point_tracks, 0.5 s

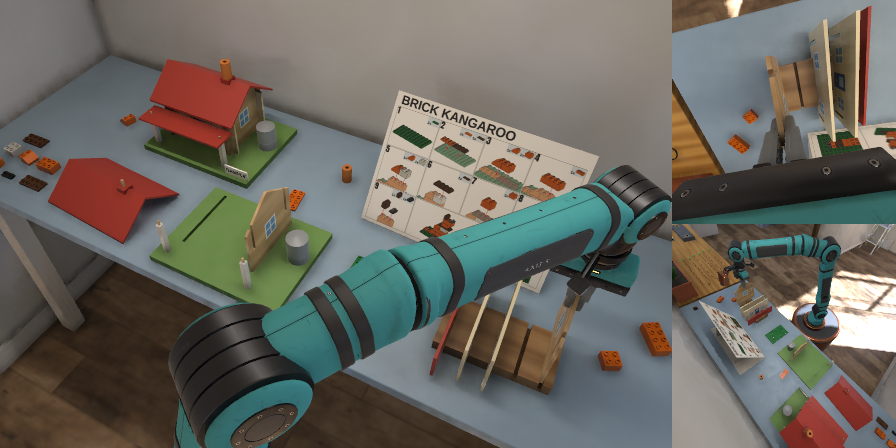R 387 124 932, 0 67 74, -90 -33 30, 5. Base. Camera 977, 0 -68 -74
0: (598.8, 252.7, 0.843)
1: (581.6, 302.4, 0.928)
2: (565.7, 296.7, 0.936)
base: (0.000, 0.000, 0.000)

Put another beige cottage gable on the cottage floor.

0: (556.5, 168.7, 0.782)
1: (540.8, 229.7, 0.868)
2: (527.4, 225.3, 0.874)
